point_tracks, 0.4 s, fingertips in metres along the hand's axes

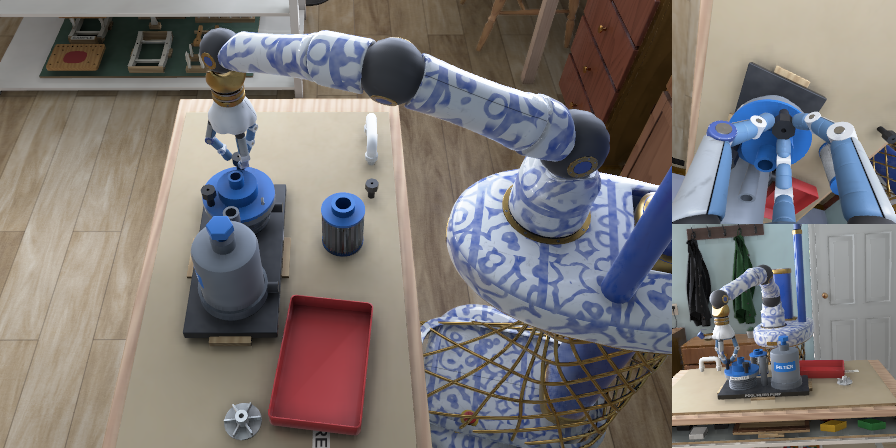R -197 -139 1278, -1 62 78, 100 7 -5, 25, tips 0 -21 147, 17 10 147, -18 10 147. Base. Camera 1874, 0 -62 -78
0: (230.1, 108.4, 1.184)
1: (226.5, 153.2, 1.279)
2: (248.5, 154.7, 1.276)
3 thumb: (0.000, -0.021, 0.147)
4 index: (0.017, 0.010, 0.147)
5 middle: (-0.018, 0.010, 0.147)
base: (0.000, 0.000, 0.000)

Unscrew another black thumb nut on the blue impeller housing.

0: (230.3, 108.8, 1.184)
1: (232.7, 157.8, 1.271)
2: (242.6, 150.6, 1.284)
3 thumb: (0.000, -0.004, 0.139)
4 index: (-0.004, -0.003, 0.134)
5 middle: (0.002, -0.001, 0.135)
